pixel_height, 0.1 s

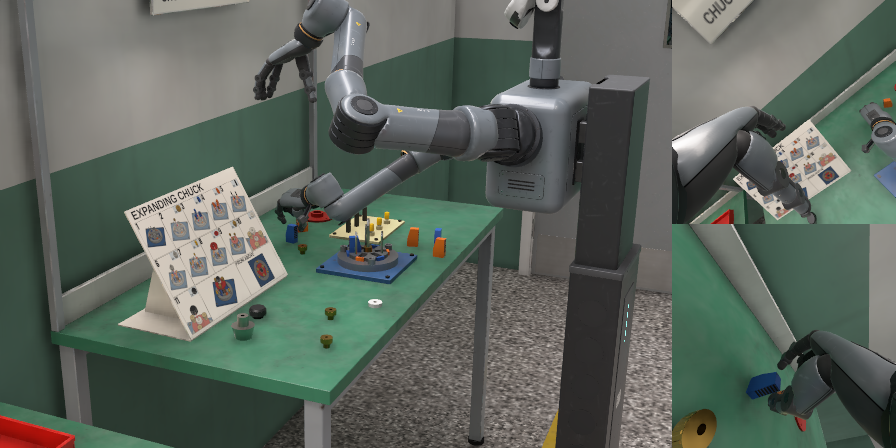R -117 755 2370, 1 84 54, -78 -33 53, 23, tips 17 19 123, 26 73 125, 6 44 74, -13 40 67. L -106 347 2031, 0 100 0, 89 0 -46, 96, tips 17 13 122, 29 -106 123, 6 -107 125, -18 -107 121. Base. Camera 813, 0 31 95, 100 0 0

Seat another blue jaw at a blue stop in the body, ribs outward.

R292225048500500500501t500500500i500500500m500500500r500500499 L288094467 B500500500
